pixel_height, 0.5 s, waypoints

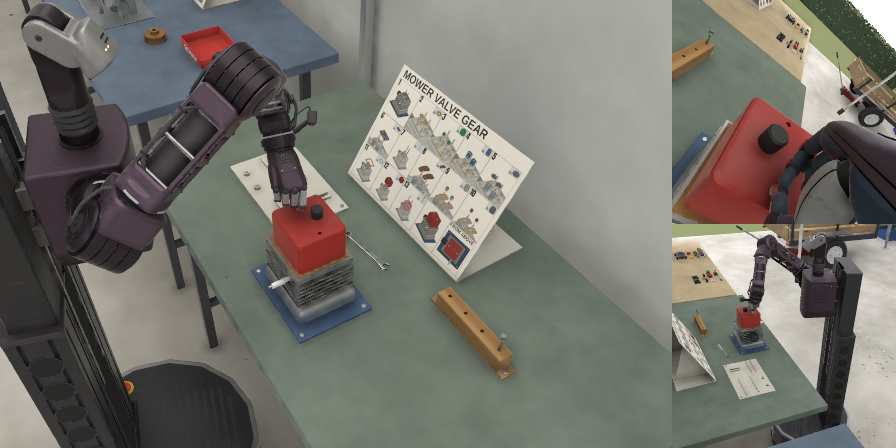R -68 869 931, 1 100 0, 33 0 -94, 2, tips 14 27 90, 16 46 91, 6 38 53, -9 36 47, -18 35 43. Base. Camera 1080, 1 70 71, 100 -1 0

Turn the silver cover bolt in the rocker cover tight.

R295204211500534500506t500496500i501505500m500500500r501500500l500500500 B500500500
